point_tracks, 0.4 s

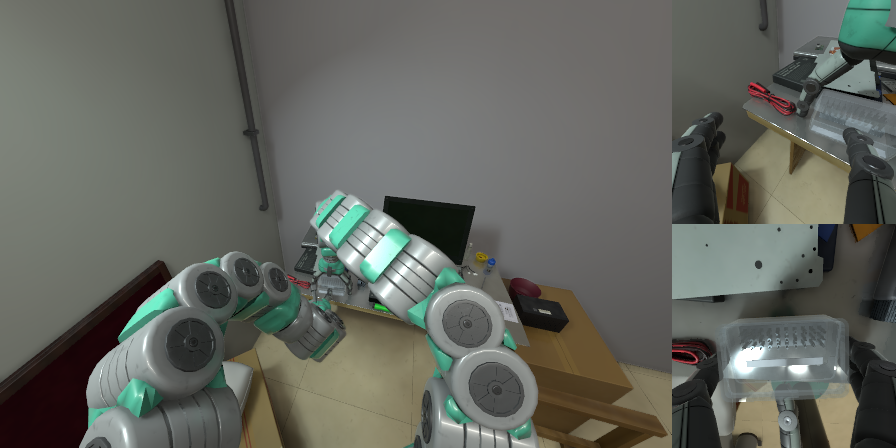R -15 239 950, 0 83 56, 99 9 -14, 122, tips 0 -70 145, 12 69 146, -12 69 146. L -93 253 891, -28 -12 95, 96 -11 27, 126, tips 0 75 146, 12 -74 147, -12 -74 147. Camera 750, 0 -83 -56
0: (330.5, 262.6, 0.883)
1: (312.7, 283.7, 0.960)
2: (349.5, 288.5, 0.940)
3: (0.000, -0.070, 0.145)
4: (0.012, 0.069, 0.146)
5: (-0.012, 0.069, 0.146)
10: (315.8, 309.1, 0.777)
11: (328.6, 290.4, 0.911)
12: (288.1, 297.9, 0.871)
13: (0.000, 0.075, 0.146)
14: (0.012, -0.074, 0.147)
15: (-0.012, -0.074, 0.147)

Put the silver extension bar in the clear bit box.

0: (330.5, 258.7, 0.872)
1: (312.5, 280.3, 0.950)
2: (349.7, 285.1, 0.930)
3: (0.000, -0.071, 0.145)
13: (0.000, 0.075, 0.145)
